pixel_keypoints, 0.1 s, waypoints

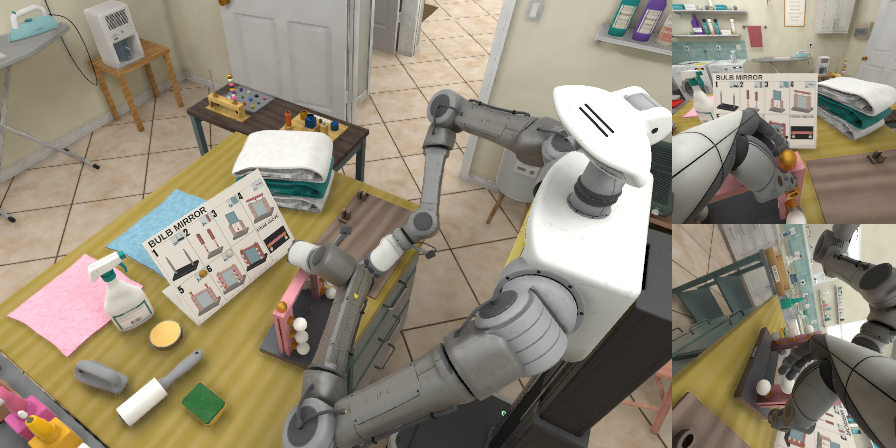R 68 141 1234, -59 37 71, -52 50 -69, 52, tips 13 17 134, 25 85 135, 7 85 135, -11 44 71. L -60 85 1177, 21 21 95, 92 28 -27, 24, tips 15 -30 134, 26 -70 135, 5 -70 135, -12 -47 60. Base. Camera 1120, -1 -69 -72

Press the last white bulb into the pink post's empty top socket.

R552546508533559510518581505t500500500i500500500m500500500r500500498 L464536501482549503472544500t505458480i497523491m501522490 B500501500
